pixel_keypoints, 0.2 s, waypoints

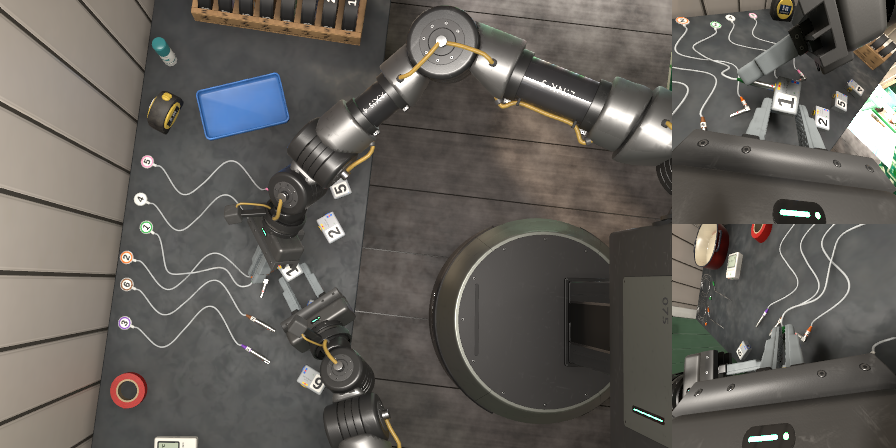R -136 85 1282, -37 69 61, -42 -72 55, 6. L -69 93 1287, -42 -69 59, 83 -55 -6, 34. Base. Camera 1372, 0 -8 -100

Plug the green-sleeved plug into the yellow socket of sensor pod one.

R445499500427585497417557504 L488658500464573501456582499 B500500500
